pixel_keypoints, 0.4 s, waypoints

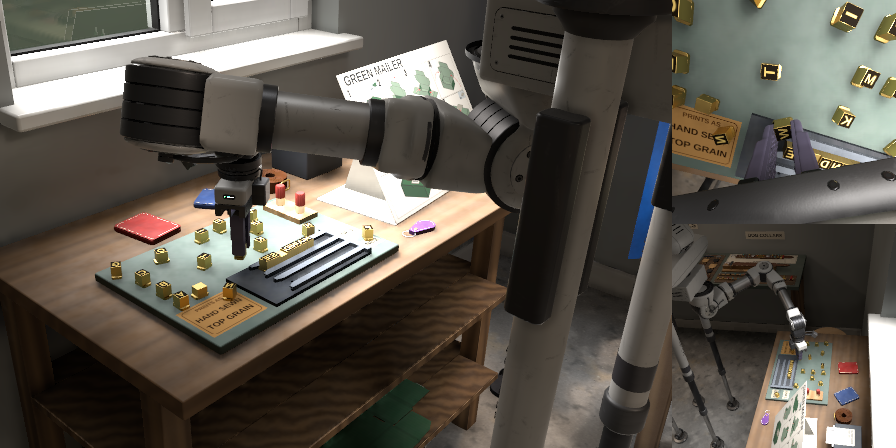R -152 32 1187, -3 90 44, 14 -43 89, 17. Base. Camera 618, 3 -90 -44

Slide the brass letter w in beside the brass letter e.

R406430491402536501414532482 B499500500
